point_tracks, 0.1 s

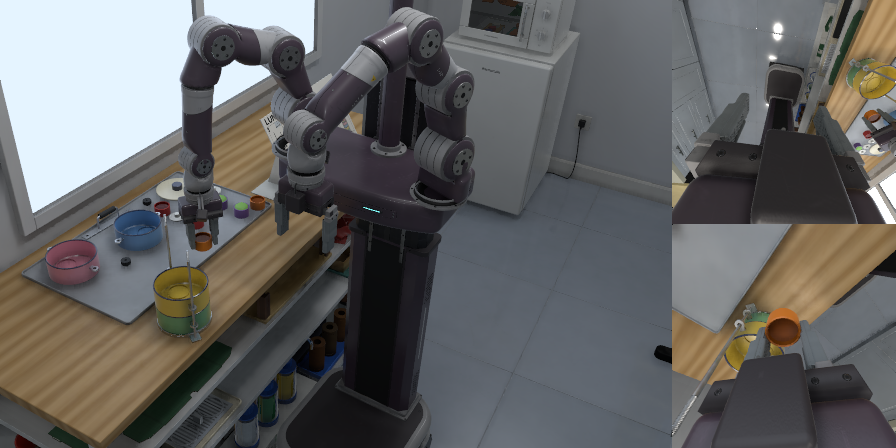R -323 39 1714, -4 82 57, 92 -20 35, 44. L -60 23 1363, -4 83 56, -86 -31 41, 94. Base. Camera 1174, 4 -83 -56
0: (198.7, 197.8, 1.645)
1: (189.1, 242.0, 1.703)
2: (215.1, 236.5, 1.725)
10: (304.9, 181.5, 1.295)
11: (279.9, 225.5, 1.386)
12: (329.4, 244.4, 1.339)
base: (0.000, 0.000, 0.000)

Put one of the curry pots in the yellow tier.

0: (194.8, 205.0, 1.599)
1: (186.5, 250.1, 1.657)
2: (210.4, 245.0, 1.677)
10: (306.4, 181.1, 1.295)
11: (281.1, 224.9, 1.386)
12: (330.6, 244.0, 1.340)
